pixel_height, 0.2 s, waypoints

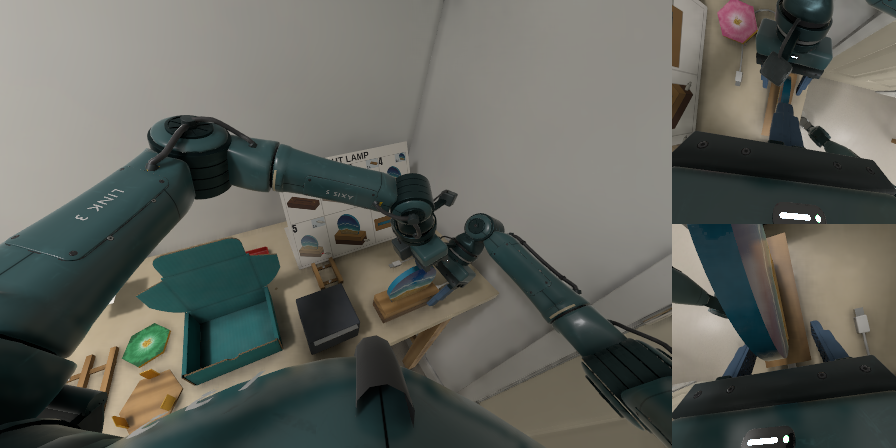R 226 553 331, -49 85 -20, -37 0 93, 71. L 185 418 314, 35 93 13, 38 -1 -93, 0. Base. Head 8 44. Camera 598, 0 70 72, 100 0 0

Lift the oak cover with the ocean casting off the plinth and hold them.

R422287045501502500471 L420261180500501501500 B500500500 E499500
